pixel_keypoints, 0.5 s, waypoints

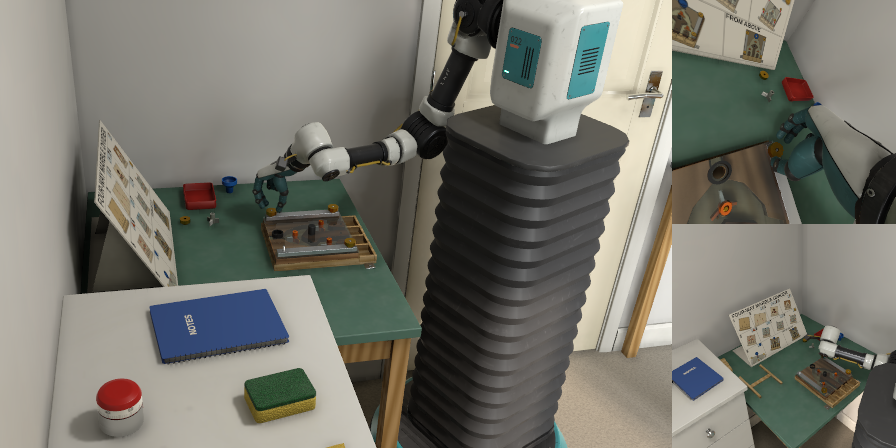R -160 -48 1914, -5 87 50, -85 -30 43, 29, tips 15 24 124, 24 68 125, 6 69 126, -10 40 66, -21 39 59. Base. Camera 978, 6 -87 -49

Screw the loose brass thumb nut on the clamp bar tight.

R437407502444473509427474494t500500500i500499500m500500500r500500500l500500499 B500500500
